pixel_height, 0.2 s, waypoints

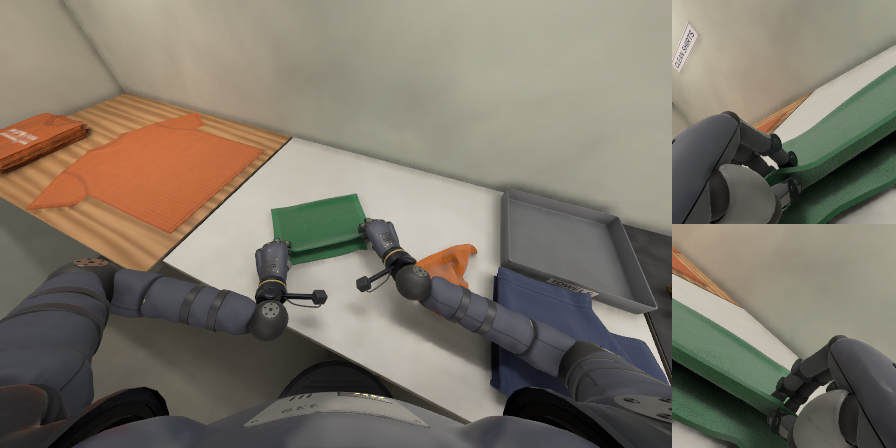R 82 538 384, -23 79 57, -22 -62 76, 2, tips 16 42 122, 21 60 126, 4 58 126, -13 52 122, -28 53 109. L -141 540 325, -6 79 61, 15 61 -78, 0, tips 21 -48 122, 26 -59 126, 4 -50 122, -13 -50 121, -27 -53 109. Base. Head 0 52. Camera 567, 0 78 62, 100 0 0

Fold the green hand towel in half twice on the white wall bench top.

R363234030500500500498t504529484i499478491m500489495r500500500l500500500 L284252027500499500500t499473485i493523490m500503499r500500500l500500500 B500500500
